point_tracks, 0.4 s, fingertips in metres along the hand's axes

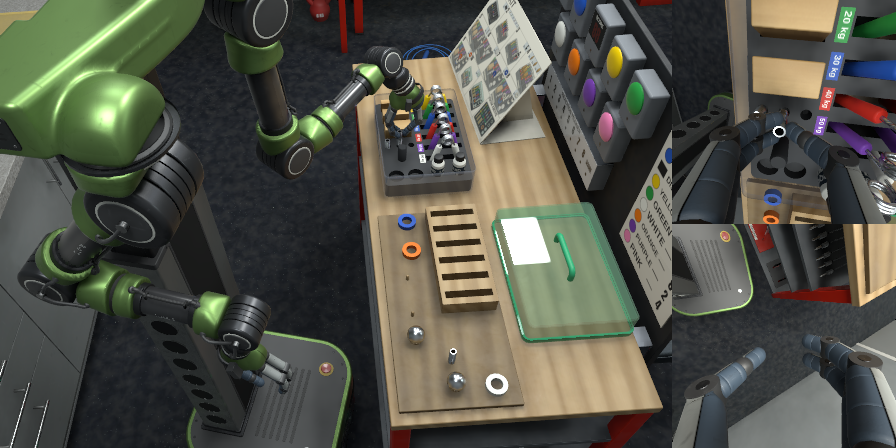R -130 316 1194, 39 65 66, 88 -6 -46, 40, tips 0 -29 145, 12 28 146, -12 28 146. L 180 -255 1636, -3 64 77, 100 -2 5, 3, tips 0 9 145, 12 -9 146, -12 -11 147. Base. Camera 2077, -6 -63 -78
0: (240.1, 350.8, 1.116)
1: (257.5, 380.2, 1.208)
2: (282.4, 382.1, 1.180)
3 thumb: (0.000, -0.029, 0.145)
4 index: (0.012, 0.028, 0.146)
5 middle: (-0.012, 0.028, 0.146)
10: (405.9, 94.7, 1.543)
11: (404.8, 129.8, 1.637)
12: (396.6, 129.9, 1.635)
13 thumb: (0.000, 0.009, 0.145)
14 index: (0.012, -0.009, 0.146)
15 middle: (-0.012, -0.011, 0.147)
base: (0.000, 0.000, 0.000)

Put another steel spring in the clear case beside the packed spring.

0: (240.0, 350.9, 1.115)
1: (257.4, 380.3, 1.208)
2: (282.3, 382.1, 1.180)
10: (405.1, 97.8, 1.550)
11: (403.9, 132.6, 1.643)
12: (396.7, 132.7, 1.642)
13 thumb: (0.000, 0.000, 0.141)
14 index: (0.012, -0.003, 0.144)
15 middle: (-0.012, -0.002, 0.143)
